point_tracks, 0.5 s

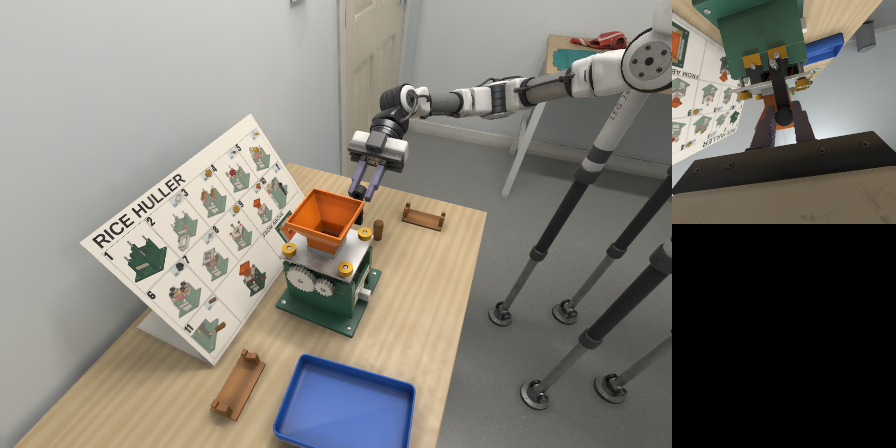R 48 -61 672, -38 88 -29, 90 29 -33, 23. Base. Camera 614, -2 -72 -69
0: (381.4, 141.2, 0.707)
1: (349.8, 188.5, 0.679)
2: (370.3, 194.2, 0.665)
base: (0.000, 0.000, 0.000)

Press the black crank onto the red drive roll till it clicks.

0: (378.6, 175.2, 0.767)
1: (354.4, 221.3, 0.734)
2: (363.3, 224.1, 0.728)
